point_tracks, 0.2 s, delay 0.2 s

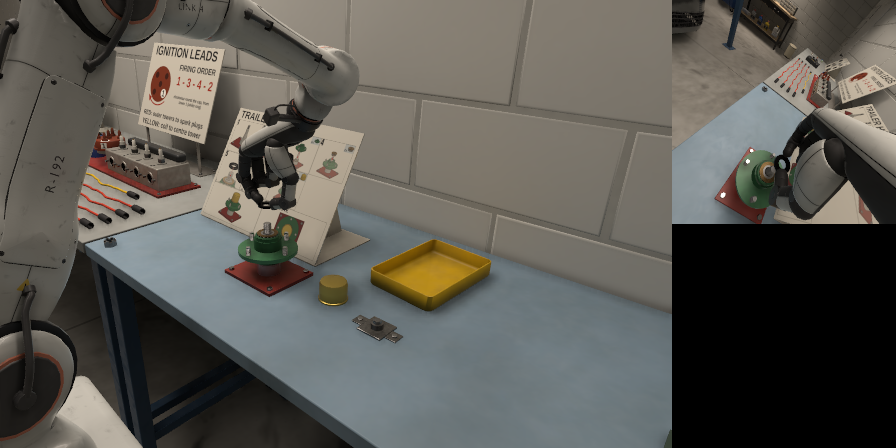R -134 -33 961, -2 92 38, -76 -26 60, 13, tips 24 41 154, 25 88 156, 9 62 95, -14 59 85, -30 57 77. Camera 492, 2 -92 -39
0: (264.4, 145.6, 0.915)
1: (272.1, 208.2, 0.951)
2: (260.8, 204.1, 0.971)
3: (0.024, 0.041, 0.154)
4: (0.025, 0.088, 0.156)
5: (0.009, 0.062, 0.095)
6: (-0.014, 0.059, 0.085)
7: (-0.030, 0.057, 0.077)

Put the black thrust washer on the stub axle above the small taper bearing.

0: (264.7, 153.3, 0.921)
1: (270.2, 214.4, 0.960)
2: (263.3, 211.8, 0.972)
3: (0.024, 0.045, 0.153)
4: (0.025, 0.084, 0.155)
7: (-0.030, 0.058, 0.076)
